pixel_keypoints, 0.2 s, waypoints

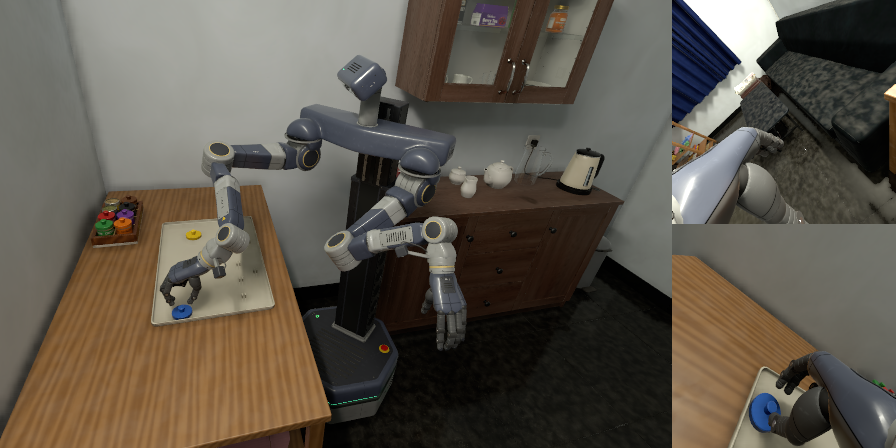R -431 210 1069, -25 85 46, -94 -11 -32, 31, tips 15 24 124, 24 70 125, 7 70 125, -10 41 66, -21 40 59. L 239 252 942, -9 86 51, -17 -52 84, 96, tips 15 12 123, 21 -106 124, 4 -106 125, -13 -107 122, -28 -104 102. Base. Camera 817, 9 -86 -50

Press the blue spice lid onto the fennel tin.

R349560500356612501334611499t500500500i500501500m500500500r500500500l500500500 L607595500 B500500500
